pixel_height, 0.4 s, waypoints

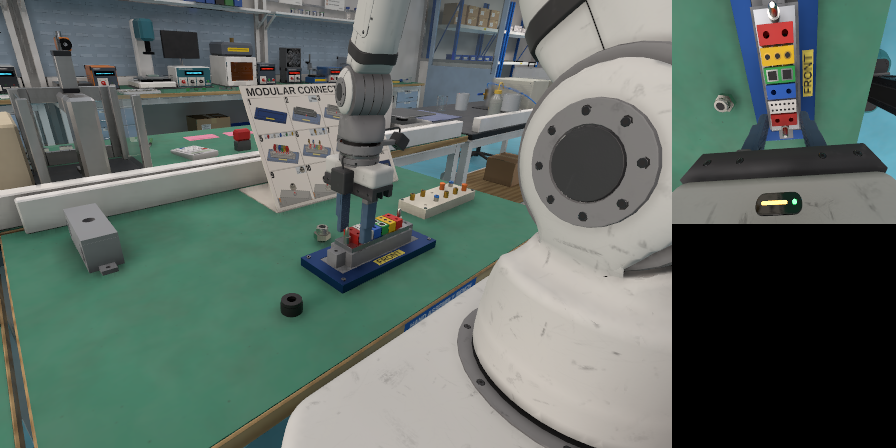R 41 277 574, -1 100 0, 67 0 -75, 44. Base. Camera 346, 2 42 91, 100 -4 0

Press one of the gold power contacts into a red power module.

R358205108 B500500500
